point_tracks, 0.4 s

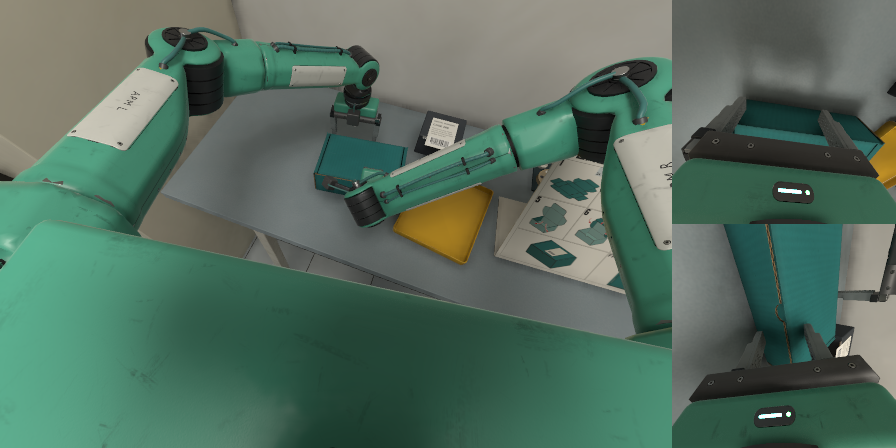R 91 -101 746, 15 -30 94, 15 -93 -32, 58. L 54 -262 827, 0 45 89, 97 22 -11, 108. Base. Camera 687, 0 -45 -89
0: (367.4, 194.1, 0.633)
1: (366.5, 198.9, 0.759)
2: (372.1, 170.2, 0.734)
10: (355.8, 99.6, 0.720)
11: (374.7, 137.8, 0.820)
12: (332.2, 130.0, 0.835)
base: (0.000, 0.000, 0.000)

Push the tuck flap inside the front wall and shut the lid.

0: (367.3, 194.7, 0.636)
1: (366.3, 199.5, 0.761)
2: (371.9, 171.0, 0.736)
10: (356.1, 98.8, 0.720)
11: (374.9, 137.2, 0.820)
12: (332.4, 129.4, 0.834)
